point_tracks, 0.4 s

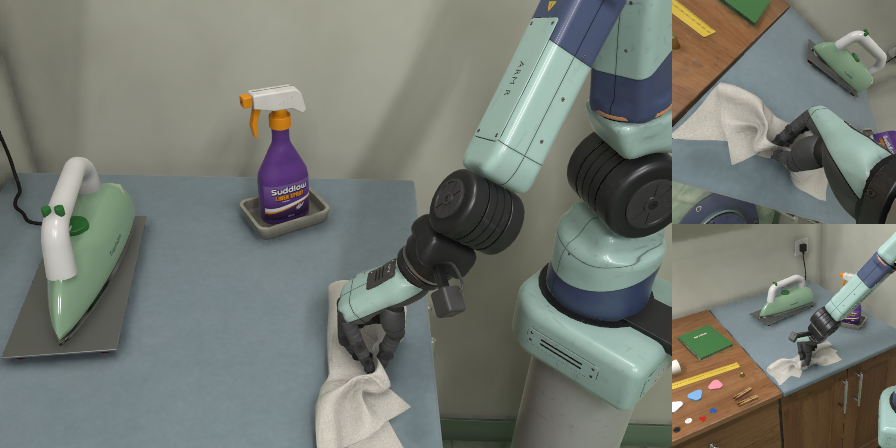R 44 163 835, 6 82 57, -99 -3 14, 0, tips 16 37 125, 27 49 125, 9 52 126, -10 43 56, -22 42 51. Camera 635, 0 -82 -57
0: (368.4, 280.3, 0.768)
1: (379.3, 356.8, 0.834)
2: (363.1, 355.9, 0.837)
3: (0.016, 0.037, 0.125)
4: (0.027, 0.049, 0.125)
5: (0.009, 0.052, 0.126)
6: (-0.010, 0.043, 0.056)
7: (-0.022, 0.042, 0.051)

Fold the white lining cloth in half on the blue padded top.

0: (335.1, 267.0, 0.766)
1: (349.1, 343.9, 0.834)
2: (332.4, 343.1, 0.836)
3: (0.018, 0.067, 0.112)
4: (0.020, 0.037, 0.120)
5: (0.005, 0.038, 0.118)
7: (-0.021, 0.042, 0.051)
